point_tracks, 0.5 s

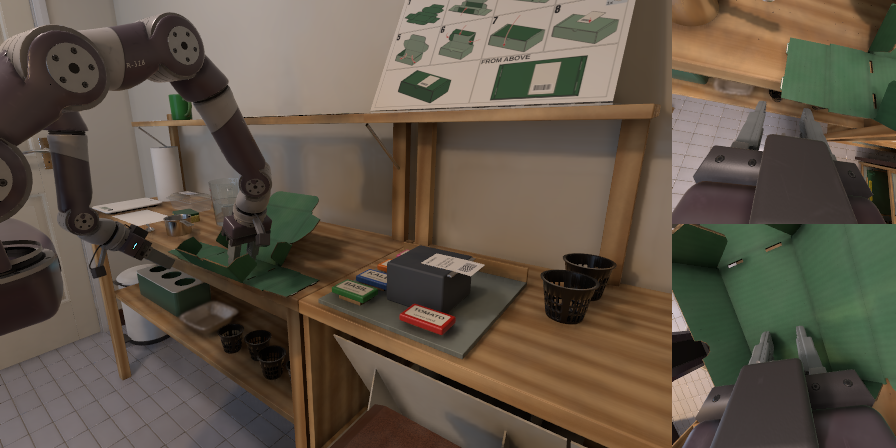R -219 84 892, -26 79 55, 75 -20 63, 35. L -453 95 997, 49 47 74, 78 15 -61, 50. Base. Camera 1134, -3 -96 -27
0: (247.7, 217.9, 0.825)
1: (230.2, 262.2, 0.874)
2: (251.5, 256.1, 0.909)
10: (120.0, 239.0, 0.909)
11: (168.2, 262.1, 0.976)
12: (154.9, 256.5, 1.018)
base: (0.000, 0.000, 0.000)

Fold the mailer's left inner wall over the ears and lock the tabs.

0: (247.7, 222.9, 0.828)
1: (230.2, 266.9, 0.877)
2: (251.6, 260.7, 0.912)
10: (126.1, 220.5, 0.909)
11: (173.9, 244.8, 0.975)
12: (160.3, 240.0, 1.018)
